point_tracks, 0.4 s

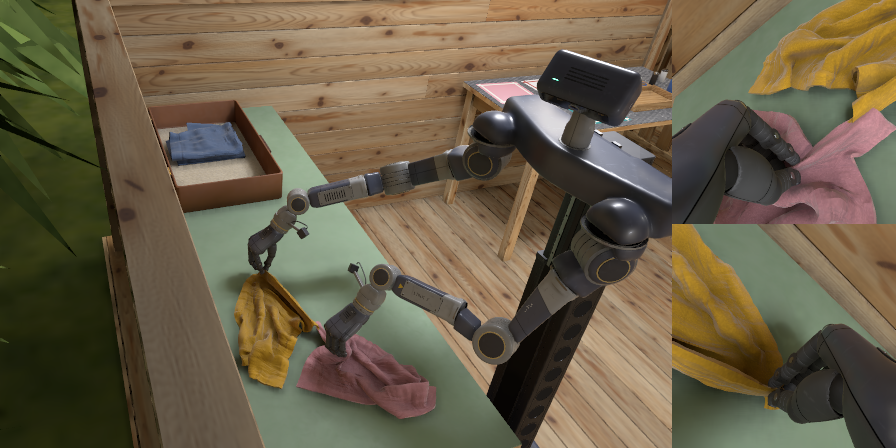R -222 134 1739, -9 81 57, -88 20 -42, 0, tips 15 37 125, 22 51 126, 4 51 127, -13 47 122, -27 49 109. L 1 319 1508, -9 81 58, 86 -24 46, 1, tips 15 -35 125, 22 -52 126, 3 -50 125, -13 -48 122, -28 -49 109. Base. Camera 1165, 9 -81 -58
0: (262.1, 235.5, 1.670)
1: (264.6, 266.6, 1.743)
2: (258.4, 268.2, 1.735)
3: (0.015, 0.037, 0.125)
4: (0.022, 0.051, 0.126)
5: (0.004, 0.051, 0.127)
6: (-0.013, 0.047, 0.122)
7: (-0.027, 0.049, 0.109)
10: (339.6, 311.8, 1.439)
11: (338.9, 343.4, 1.513)
12: (331.9, 346.1, 1.503)
13: (0.015, -0.035, 0.125)
14: (0.022, -0.052, 0.126)
15: (0.003, -0.050, 0.125)
16: (-0.013, -0.048, 0.122)
17: (-0.028, -0.049, 0.109)
base: (0.000, 0.000, 0.000)

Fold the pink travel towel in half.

0: (261.7, 234.5, 1.673)
1: (264.1, 265.4, 1.746)
2: (257.9, 267.0, 1.738)
3: (0.022, 0.086, 0.095)
4: (0.018, 0.023, 0.111)
5: (0.006, 0.034, 0.117)
6: (-0.013, 0.048, 0.122)
7: (-0.027, 0.050, 0.109)
10: (341.9, 316.0, 1.430)
11: (341.2, 347.9, 1.503)
12: (334.7, 350.6, 1.494)
13: (0.022, -0.082, 0.096)
14: (0.017, -0.023, 0.110)
15: (0.005, -0.037, 0.117)
